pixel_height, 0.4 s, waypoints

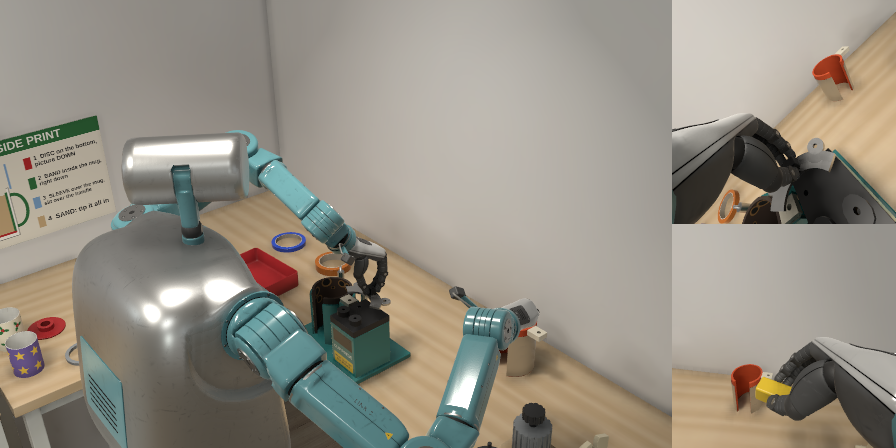R 277 930 1292, -12 76 64, 91 -17 37, 19, tips 15 28 124, 21 62 125, 5 62 125. L 26 983 1531, 0 100 0, -81 0 -59, 9, tips 15 -34 124, 24 -59 125, 6 -58 126. Base. Camera 1172, -2 47 88, 100 5 0

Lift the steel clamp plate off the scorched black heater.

R504324242500500500485t503517495i499491497m500494498 L376301169500500500491t501485494i499506497m499508496 B500500500
